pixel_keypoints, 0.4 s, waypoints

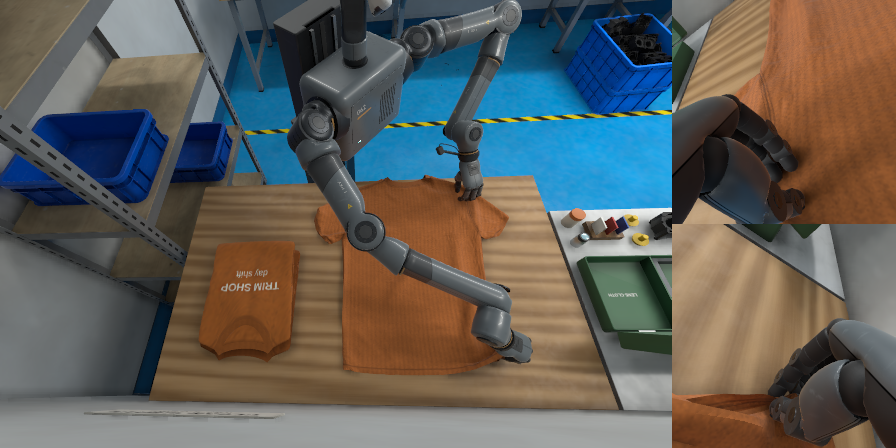R 462 336 844, 5 47 88, 95 26 -19, 0, tips 17 44 121, 24 58 125, 6 55 124, -13 50 121. L 447 -110 1092, 5 45 89, -32 -84 44, 16, tips 17 -31 123, 25 -64 125, 6 -63 125, -14 -64 121. Base. Camera 957, -8 -48 -87

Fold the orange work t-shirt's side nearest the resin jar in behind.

R685670500t505531481i498474488m500488494r500501500 L635419506622445504626453508t500500500i500501500m500500500r500499500
